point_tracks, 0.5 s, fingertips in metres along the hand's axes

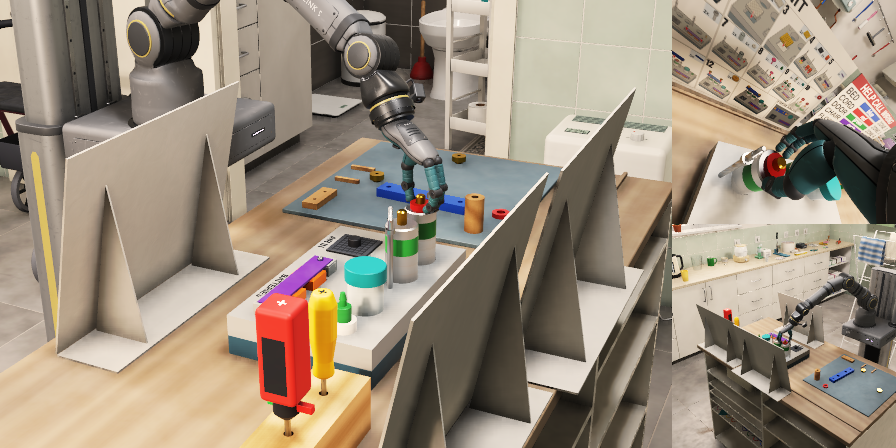R 121 -34 1451, 1 92 40, 54 33 -77, 35, tips 13 15 104, 21 63 105, 6 63 105. Base. Camera 689, -1 -92 -39
0: (421.5, 118.4, 1.402)
1: (408.2, 192.8, 1.472)
2: (431.5, 205.1, 1.429)
3 thumb: (0.013, 0.015, 0.104)
4 index: (0.021, 0.063, 0.105)
5 middle: (0.006, 0.063, 0.105)
base: (0.000, 0.000, 0.000)

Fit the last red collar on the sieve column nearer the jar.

0: (435.6, 80.7, 1.415)
1: (420.1, 155.7, 1.487)
2: (446.7, 168.0, 1.439)
3 thumb: (0.013, 0.012, 0.104)
4 index: (0.020, 0.067, 0.105)
5 middle: (0.006, 0.066, 0.105)
